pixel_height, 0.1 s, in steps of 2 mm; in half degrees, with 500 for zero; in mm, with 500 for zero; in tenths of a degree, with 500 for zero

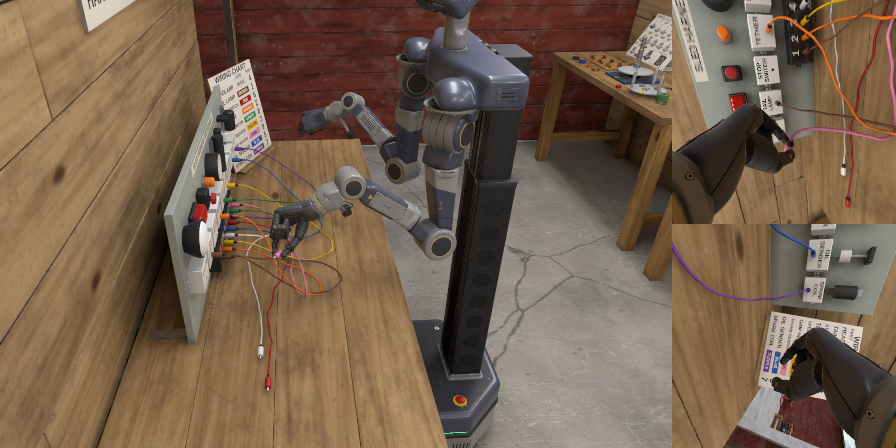R -111 762 1899, -36 64 67, -88 0 -48, 13, tips 15 27 125, 15 66 125, 6 44 74, -10 41 66, -21 40 59. L -137 732 1075, -36 64 -68, 88 -1 -48, 3, tips 15 -33 125, 16 -57 126, 7 -45 64, -10 -43 57, -22 -41 52. Base. Camera 1733, 0 52 85, 100 0 0

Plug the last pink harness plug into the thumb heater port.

R305133486500500500499t500500499i500499500m500500500r500500500l500500499 L275236505500511500497t501491498i501508497m500500499r500500500l500499499 B500500500
